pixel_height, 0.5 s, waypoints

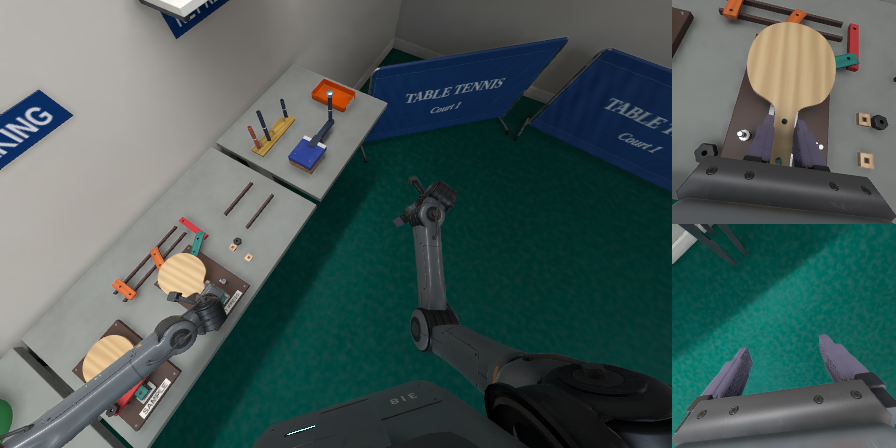R 269 769 334, -13 98 14, 81 2 58, 94. L -443 790 59, -55 78 32, 51 0 86, 29. Base. Camera 864, 0 93 36, 100 0 0

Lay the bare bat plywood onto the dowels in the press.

R407214095 L205292067500500500471 B500500500
